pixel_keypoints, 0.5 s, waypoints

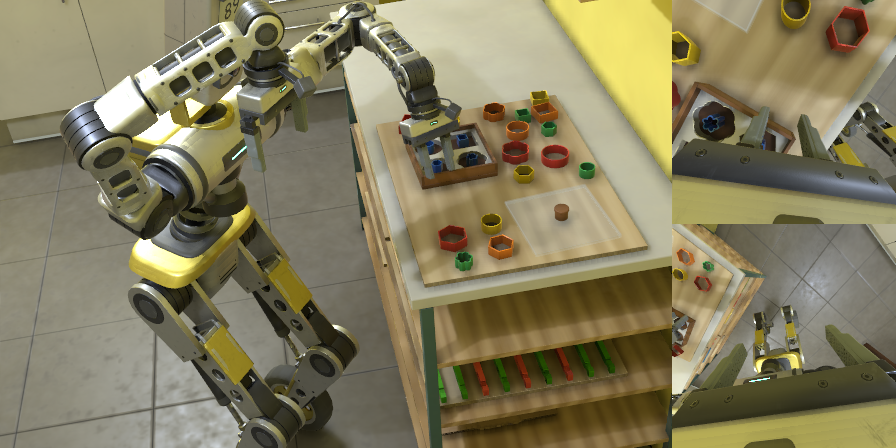R -89 -128 1509, 11 77 62, -52 58 -62, 110. L 219 -117 1990, 27 89 36, -87 38 -30, 41. Base. Camera 1247, -11 -77 -62

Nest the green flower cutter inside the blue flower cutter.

R432282500466348500421412500 L612424407609515417633494421
